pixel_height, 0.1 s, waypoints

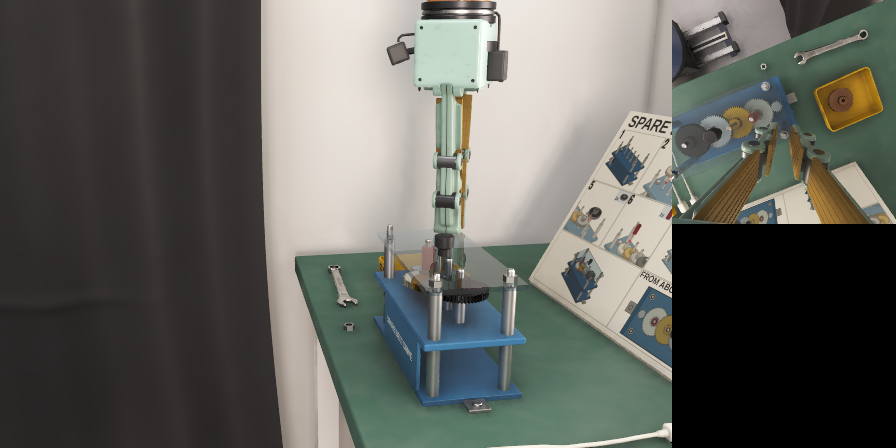R 148 217 890, 0 100 0, 34 0 94, 20. Base. Camera 370, 0 25 97, 100 0 0

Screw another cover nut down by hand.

R449211153500445500480 B501500500
